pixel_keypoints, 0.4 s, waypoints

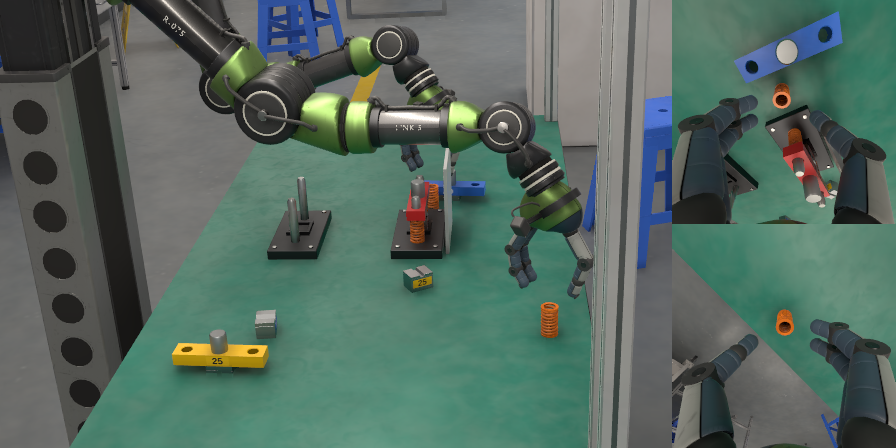R 310 83 1503, 7 91 40, -76 -21 61, 57, tips 0 -38 145, 12 37 146, -12 37 146. L 181 -112 1963, 8 91 40, 77 20 -61, 57, tips 0 38 145, 12 -37 147, -12 -37 147. Base. Camera 794, -7 -91 -40

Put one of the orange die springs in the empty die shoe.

R712470500736593499687573501t500500500i500500500m500500500 L593329503610422506579415500t500495500i500505500m500505500 B500500500
